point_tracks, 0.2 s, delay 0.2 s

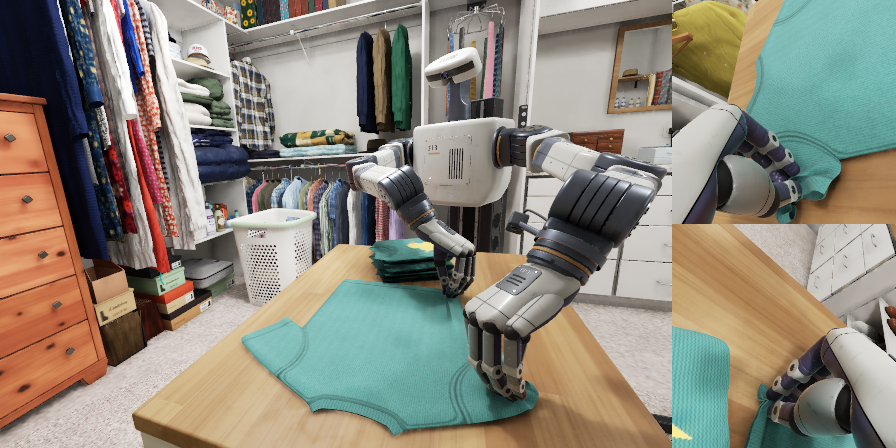R 227 126 592, 0 99 13, 87 6 -48, 0, tips 14 39 126, 22 52 126, 4 52 127, -13 47 122, -27 49 109. L 193 180 358, 6 99 11, 99 -7 10, 1, tips 14 -37 126, 21 -54 126, 4 -51 127, -13 -50 122, -27 -52 109. Base. Camera 282, -5 -97 -22
0: (453.7, 226.5, 0.576)
1: (445.2, 286.2, 0.597)
2: (456.0, 287.8, 0.587)
3: (0.014, 0.039, 0.126)
4: (0.022, 0.052, 0.126)
5: (0.004, 0.052, 0.127)
6: (-0.013, 0.047, 0.122)
7: (-0.027, 0.049, 0.109)
10: (498.1, 276.6, 0.345)
11: (505.8, 373.6, 0.359)
12: (489.2, 375.7, 0.357)
13: (0.014, -0.037, 0.126)
14: (0.021, -0.054, 0.126)
15: (0.004, -0.051, 0.127)
16: (-0.013, -0.050, 0.122)
17: (-0.027, -0.052, 0.109)
base: (0.000, 0.000, 0.000)

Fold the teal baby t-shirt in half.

0: (452.9, 229.1, 0.576)
1: (444.3, 288.6, 0.597)
2: (455.1, 290.3, 0.587)
3: (0.022, 0.086, 0.096)
4: (0.017, 0.024, 0.112)
5: (0.005, 0.036, 0.117)
6: (-0.012, 0.047, 0.122)
7: (-0.027, 0.050, 0.109)
10: (497.5, 282.0, 0.345)
11: (505.5, 378.4, 0.360)
12: (489.7, 380.6, 0.358)
13: (0.017, -0.064, 0.115)
14: (0.020, -0.039, 0.121)
15: (0.005, -0.041, 0.122)
16: (-0.012, -0.048, 0.122)
17: (-0.028, -0.049, 0.109)
